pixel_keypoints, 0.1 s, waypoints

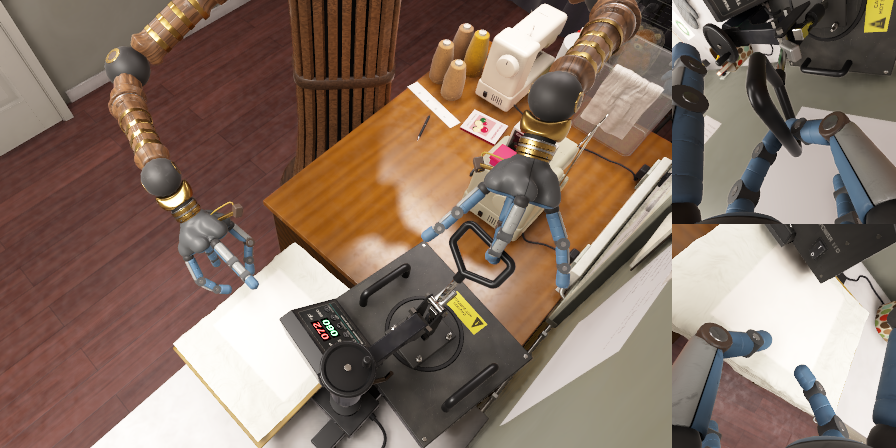R -230 125 1159, 50 79 34, -72 60 -33, 45, tips 0 -33 179, 146 0 158, 0 32 179, -146 0 158. L 279 58 871, -27 94 21, 24 -14 96, 0, tips 0 13 176, 123 0 175, 8 0 171, -115 0 177. Camera 2146, 0 -52 -85

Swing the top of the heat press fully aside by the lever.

R370517500411566499391590501t500500500i500500500m500499500r501500500 L683446496659542496660546496t500483488i506500497m493515488r497500499
